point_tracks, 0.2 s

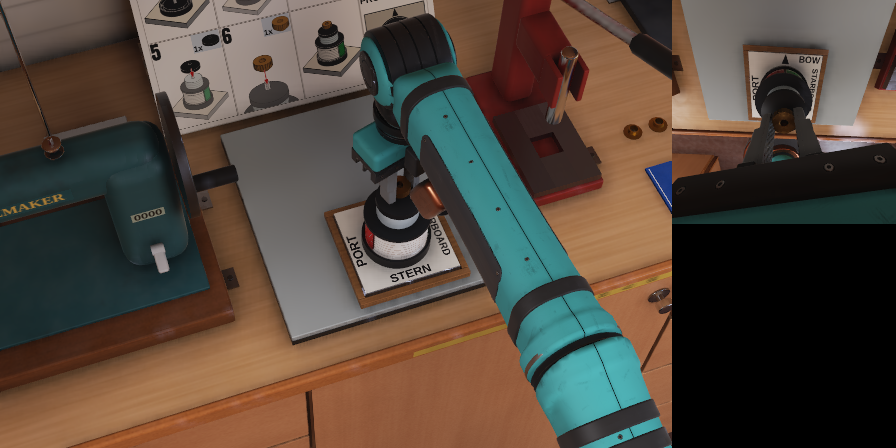R 77 -47 1298, 1 54 84, 82 -49 30, 24. Camera 1222, -1 -55 -84
0: (402.8, 122.5, 1.198)
1: (384.0, 193.0, 1.292)
2: (413.4, 175.6, 1.305)

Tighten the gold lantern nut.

0: (402.6, 122.5, 1.198)
1: (391.9, 188.3, 1.296)
2: (405.3, 180.3, 1.302)
